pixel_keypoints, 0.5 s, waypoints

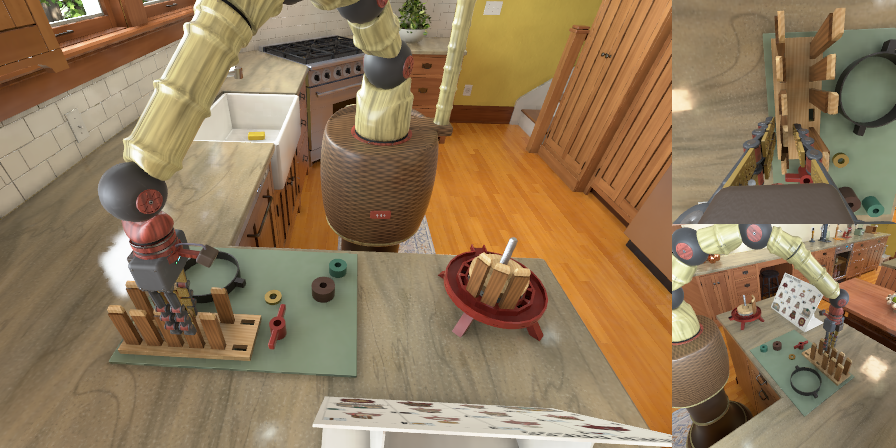R -282 175 639, -1 79 61, 5 -61 79, 28. Base. Camera 653, 1 -79 -62

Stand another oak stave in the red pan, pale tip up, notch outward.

R332570500348644518352630483 B500500500
